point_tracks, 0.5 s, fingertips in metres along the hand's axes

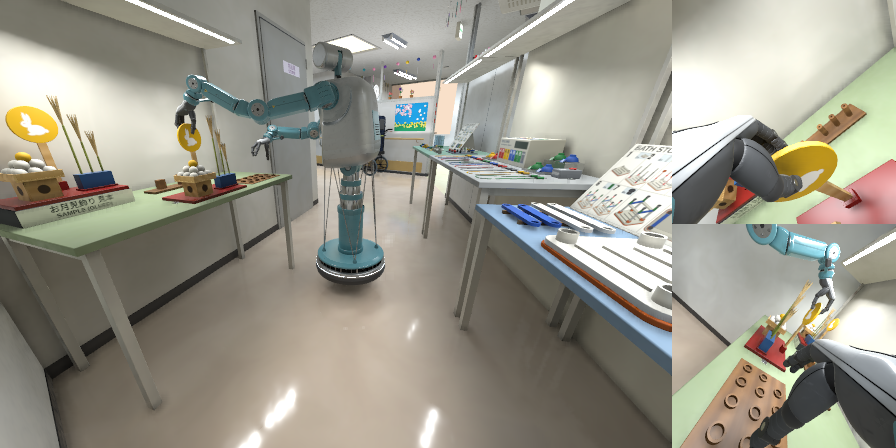R -478 -435 1564, -5 100 2, -48 -1 -88, 96, tips 15 -9 124, 21 103 125, 4 103 125. L -707 -445 1166, -2 94 34, 97 10 -22, 27, tips 15 -26 124, 21 -67 126, 5 -68 125. Base. Camera 1036, -1 -93 -37
0: (261.5, 136.6, 1.561)
1: (267.1, 157.6, 1.615)
2: (253.6, 153.0, 1.513)
3 thumb: (0.015, -0.009, 0.124)
4 index: (0.021, 0.103, 0.125)
5 middle: (0.004, 0.103, 0.125)
10: (182.6, 102.4, 1.124)
11: (191.6, 130.3, 1.160)
12: (183.4, 130.1, 1.171)
13 thumb: (0.015, -0.026, 0.124)
14 index: (0.021, -0.067, 0.126)
15 middle: (0.005, -0.068, 0.125)
base: (0.000, 0.000, 0.000)

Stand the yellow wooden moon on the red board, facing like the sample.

5 middle: (0.004, 0.104, 0.125)
10: (179.9, 85.3, 1.093)
11: (189.2, 114.5, 1.129)
12: (180.8, 114.4, 1.139)
14 index: (0.021, -0.068, 0.126)
